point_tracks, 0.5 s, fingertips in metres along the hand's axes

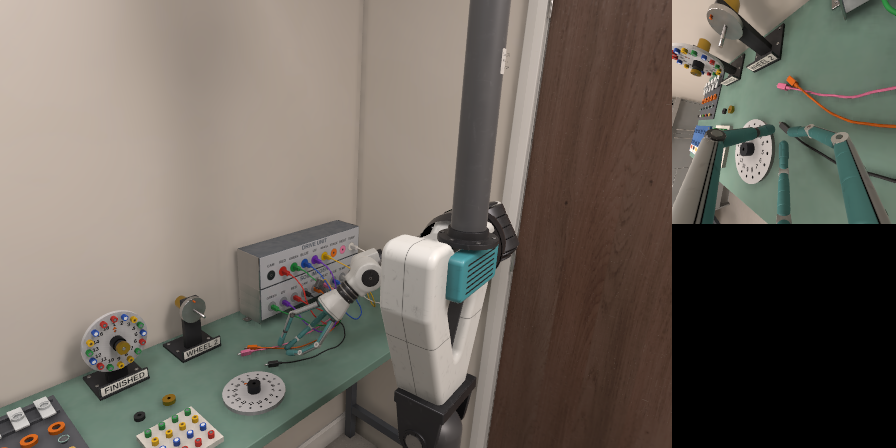R -130 329 1184, -73 68 3, 64 68 37, 20, tips 0 -22 199, 11 6 200, -12 6 199. Base. Camera 716, 2 -96 -29
0: (319.4, 316.1, 1.181)
1: (281.4, 342.1, 1.177)
2: (291.4, 350.6, 1.191)
3 thumb: (0.000, -0.022, 0.199)
4 index: (0.011, 0.006, 0.200)
5 middle: (-0.012, 0.006, 0.199)
base: (0.000, 0.000, 0.000)

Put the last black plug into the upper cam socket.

0: (319.6, 319.4, 1.182)
1: (281.6, 345.5, 1.178)
2: (291.6, 353.8, 1.192)
4 index: (0.012, 0.006, 0.200)
5 middle: (-0.012, 0.006, 0.200)
